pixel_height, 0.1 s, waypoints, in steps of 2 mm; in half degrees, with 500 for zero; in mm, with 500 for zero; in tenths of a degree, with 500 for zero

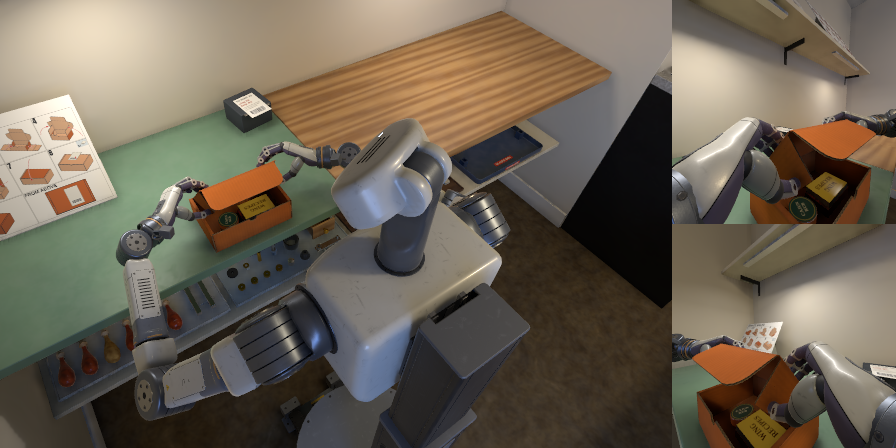R -156 891 914, -76 53 -38, -65 -57 49, 47, tips 15 16 124, 21 78 125, 4 78 125, -12 79 122, -27 80 110. L -312 891 811, 65 53 54, 20 57 -80, 48, tips 15 -15 124, 20 -79 125, 4 -78 125, -12 -78 122, -28 -80 109. Base. Camera 1873, 2 77 64, 100 -3 0

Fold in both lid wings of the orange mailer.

R269176486508501505498t501501500i500498500m500501500r500500500l500500500 L204203486508500506498t500499500i500503499m500500500r500500500l500500500 B499500500
